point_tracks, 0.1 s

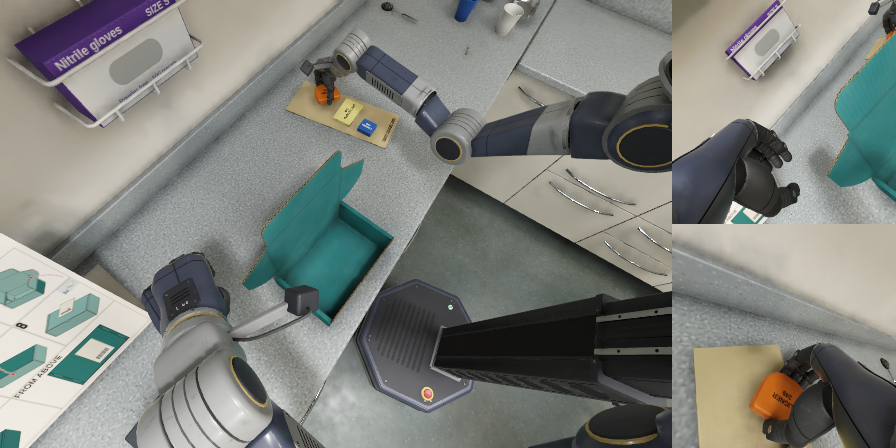R -33 -393 893, -6 40 91, -39 -85 35, 55, tips 15 12 124, 21 81 125, 4 82 125, -12 78 122, -27 78 109. L -177 92 430, -16 26 95, 57 81 -13, 27, tips 15 -26 124, 21 -68 125, 4 -68 125, -13 -69 122, -27 -71 109. Base. Camera 694, 6 -40 -91
0: (325.4, 54.3, 0.783)
1: (328.9, 100.1, 0.880)
2: (319.4, 82.6, 0.906)
3: (0.015, 0.012, 0.124)
4: (0.021, 0.081, 0.125)
5: (0.004, 0.082, 0.125)
6: (-0.012, 0.078, 0.122)
7: (-0.027, 0.078, 0.109)
10: (185.9, 279.6, 0.316)
11: (220.3, 300.4, 0.427)
12: (203.3, 273.1, 0.433)
13: (0.015, -0.026, 0.124)
14: (0.021, -0.068, 0.125)
15: (0.004, -0.068, 0.125)
16: (-0.013, -0.069, 0.122)
17: (-0.027, -0.071, 0.109)
base: (0.000, 0.000, 0.000)

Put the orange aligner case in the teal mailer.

0: (325.4, 40.9, 0.749)
1: (327.9, 88.2, 0.849)
2: (320.1, 73.9, 0.869)
3: (0.015, 0.030, 0.122)
4: (0.020, 0.071, 0.124)
5: (0.004, 0.076, 0.125)
6: (-0.013, 0.076, 0.121)
10: (185.9, 279.6, 0.316)
11: (220.3, 300.5, 0.427)
12: (203.2, 273.1, 0.433)
14: (0.021, -0.067, 0.125)
